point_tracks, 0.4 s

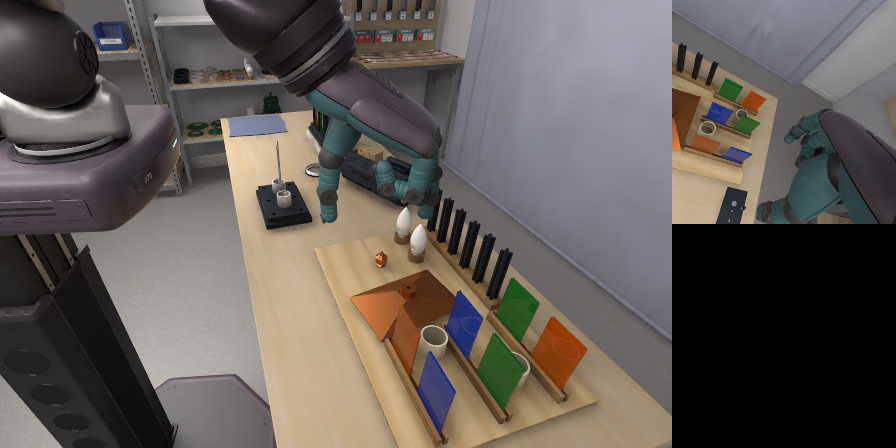R 40 -15 345, -2 82 57, 100 -3 8, 52, tips 15 1 124, 15 92 125, 6 43 74, -10 40 66, -21 39 60. Base. Camera 578, 1 -83 -56
0: (391.5, 71.5, 0.277)
1: (339.7, 208.4, 0.342)
2: (415.8, 206.1, 0.348)
3: (0.015, 0.001, 0.124)
4: (0.015, 0.092, 0.125)
5: (0.006, 0.043, 0.074)
6: (-0.010, 0.040, 0.066)
7: (-0.021, 0.039, 0.060)
base: (0.000, 0.000, 0.000)

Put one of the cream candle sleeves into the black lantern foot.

0: (483.3, 138.1, 0.334)
1: (430.3, 242.2, 0.400)
2: (470.2, 244.0, 0.403)
3: (0.016, 0.025, 0.124)
4: (0.016, 0.069, 0.124)
5: (0.006, 0.043, 0.073)
6: (-0.010, 0.040, 0.065)
7: (-0.021, 0.039, 0.059)
